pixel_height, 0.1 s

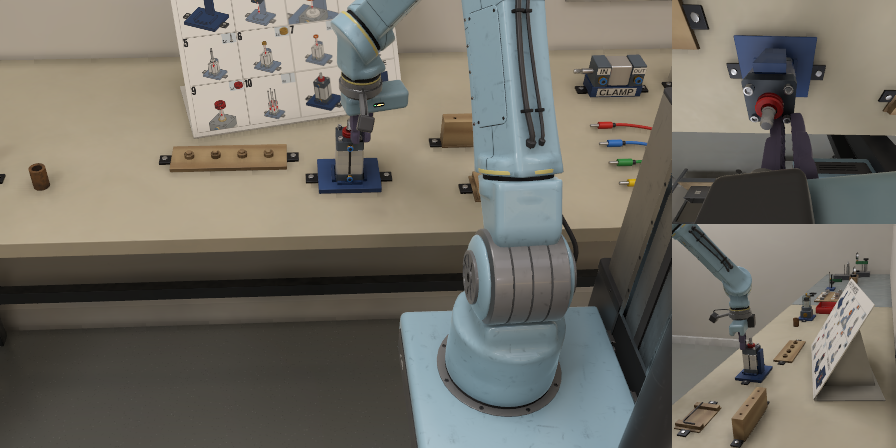R 44 792 1140, -1 100 0, 96 1 28, 8. Camera 901, 1 66 75, 100 -1 0

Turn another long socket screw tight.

R358135108500465500515
